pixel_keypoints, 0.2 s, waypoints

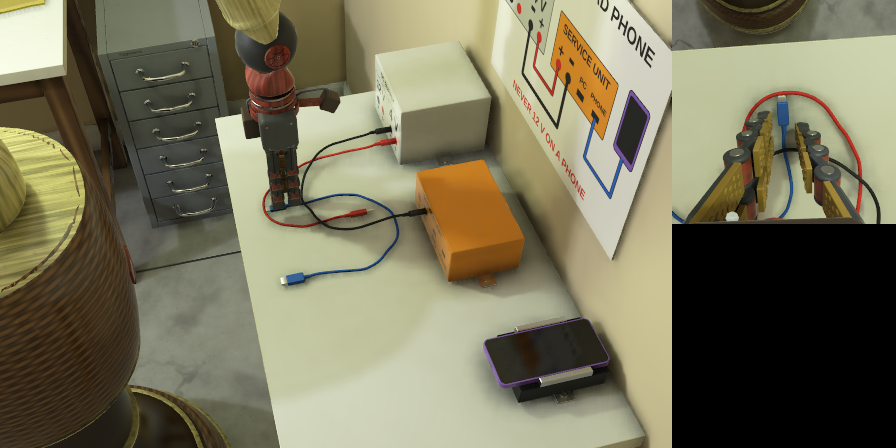R -81 -54 1237, 3 67 74, -20 -72 66, 21. Camera 921, -3 -67 -74

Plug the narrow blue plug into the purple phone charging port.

R442370507451468507446442507
